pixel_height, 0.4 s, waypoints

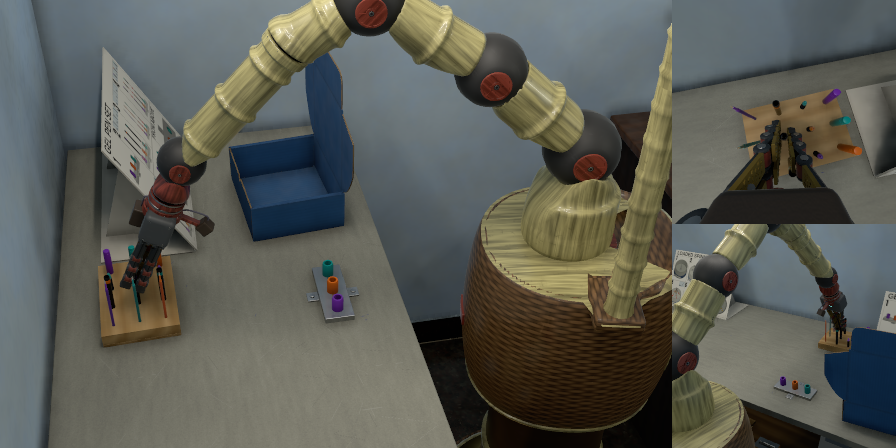R -365 1104 1264, -40 92 -1, -3 0 100, 9. Base. Camera 1193, 0 61 79, 100 0 0

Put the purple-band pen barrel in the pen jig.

R138240179500502500491
